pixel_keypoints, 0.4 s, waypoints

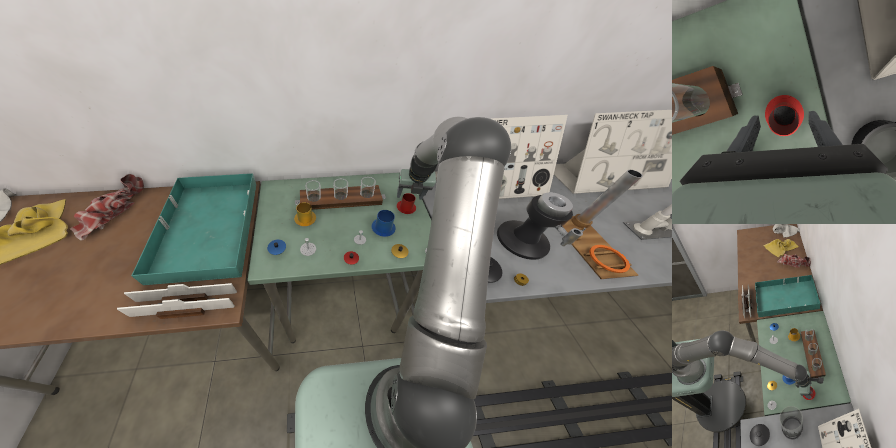R 273 -107 947, 3 43 90, 99 9 -8, 70. Base. Camera 725, 0 -65 -76

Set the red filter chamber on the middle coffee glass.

R579436525559462522583465523 B500500500
